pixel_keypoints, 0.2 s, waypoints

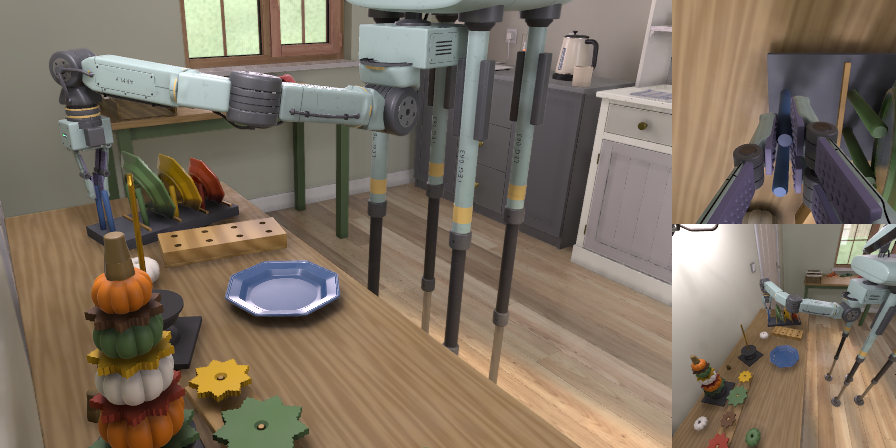R -499 -72 1177, 0 93 38, 70 -27 66, 9. Base. Camera 499, 0 -92 -38

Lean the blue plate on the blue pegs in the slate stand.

R252360500256447503266443498 B500500500
